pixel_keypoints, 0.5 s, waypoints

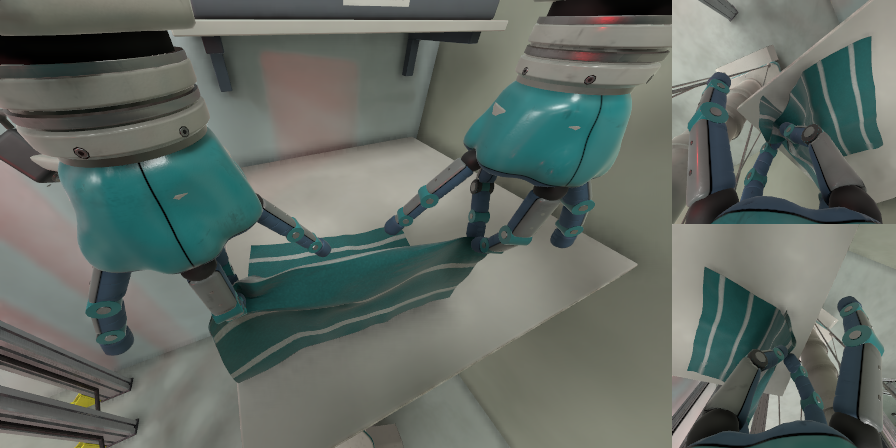R 139 9 218, 1 74 67, -10 67 -73, 0, tips 0 -4 124, 75 0 122, 0 9 123, -83 0 119. L -86 54 183, 0 74 68, -51 -58 63, 0, tips 0 3 122, 75 0 122, 0 -8 122, -85 0 118. Base. Head -6 42. Camera 298, 0 -74 -67

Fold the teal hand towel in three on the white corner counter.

R682316672t500528477i500500500m500463466r500500500 L345403770t500474478i500500500m500536468r499500500 B500500500
